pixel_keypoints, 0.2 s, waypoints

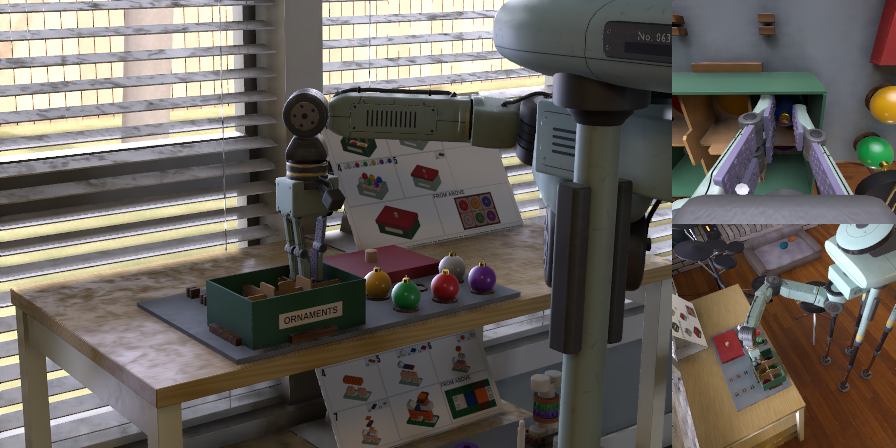R -43 72 1738, 1 97 24, 82 -14 55, 17. Base. Camera 558, 0 -97 -24

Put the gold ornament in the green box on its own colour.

R472433497462548497483544497
